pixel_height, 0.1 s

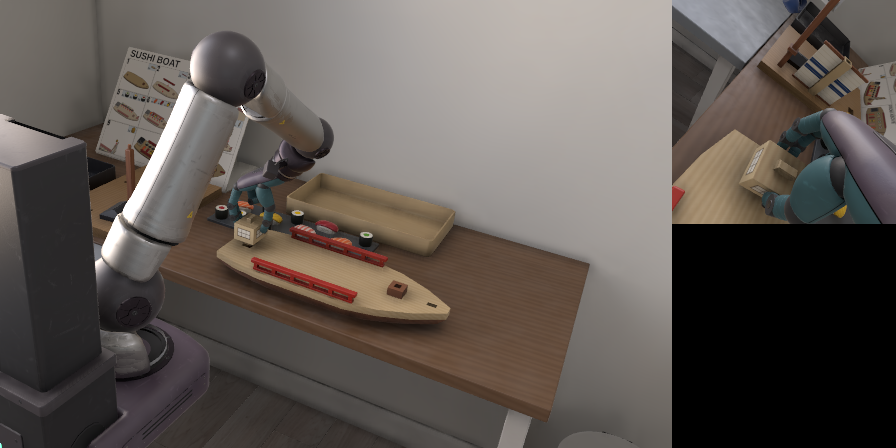R -108 626 1187, 0 100 0, -90 0 43, 41, tips 15 18 124, 24 74 125, 6 74 125, -10 42 56, -22 42 51. Base. Camera 721, 5 46 89, 100 -10 0

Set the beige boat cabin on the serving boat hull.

R250222093499499499485t502522495i499489498m500489496r500500501l501499501 B500500500
